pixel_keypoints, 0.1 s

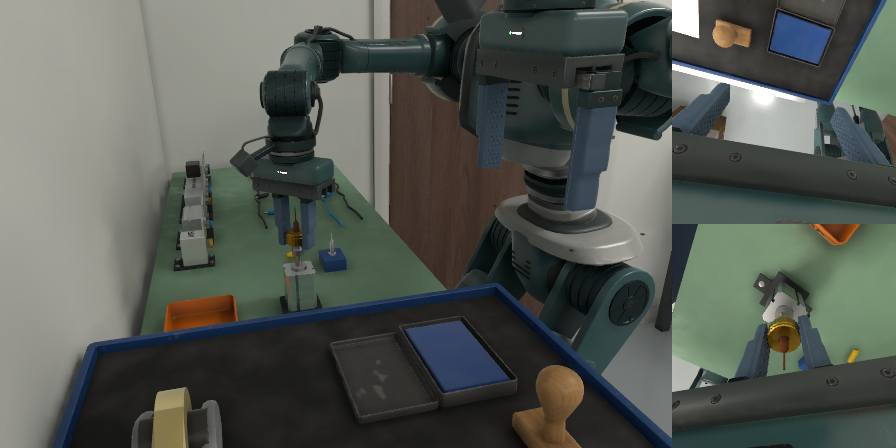R -58 21 780, 3 93 37, -87 -16 47, 31. L 157 -43 428, 3 93 37, -28 -35 90, 110. Base. Camera 424, -3 -93 -37

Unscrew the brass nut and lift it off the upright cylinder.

R456401499479525496443513505 L708183500 B500500500
